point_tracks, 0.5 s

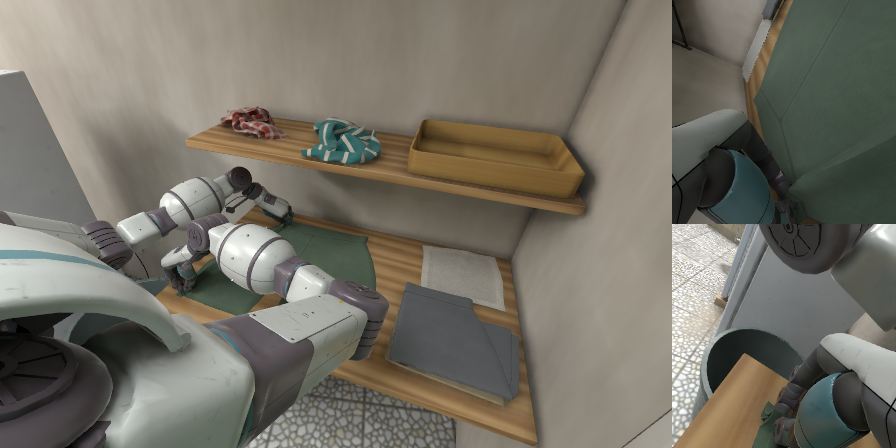R -447 187 945, -4 82 57, -94 -22 25, 0, tips 22 54 150, 30 72 154, 6 69 153. L -198 -10 1239, 18 45 87, -94 -18 29, 0, tips 22 -47 151, 25 -70 153, 9 -56 79. Base. Camera 1504, 2 -82 -57
0: (175.3, 255.2, 0.876)
1: (188.1, 286.7, 0.942)
2: (182.6, 284.9, 0.947)
3: (0.022, 0.054, 0.150)
4: (0.030, 0.072, 0.154)
5: (0.006, 0.069, 0.153)
10: (273.6, 205.0, 1.134)
11: (282.1, 219.9, 1.242)
12: (286.6, 220.8, 1.236)
13: (0.022, -0.047, 0.151)
14: (0.025, -0.070, 0.153)
15: (0.009, -0.056, 0.079)
base: (0.000, 0.000, 0.000)

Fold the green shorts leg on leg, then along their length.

0: (175.7, 255.8, 0.878)
1: (188.5, 287.3, 0.944)
2: (182.9, 285.5, 0.949)
3: (0.025, 0.069, 0.144)
4: (0.029, 0.057, 0.148)
5: (0.007, 0.065, 0.151)
10: (275.3, 205.7, 1.134)
11: (283.6, 220.5, 1.242)
12: (288.2, 221.5, 1.236)
13: (0.023, -0.066, 0.144)
14: (0.028, -0.052, 0.146)
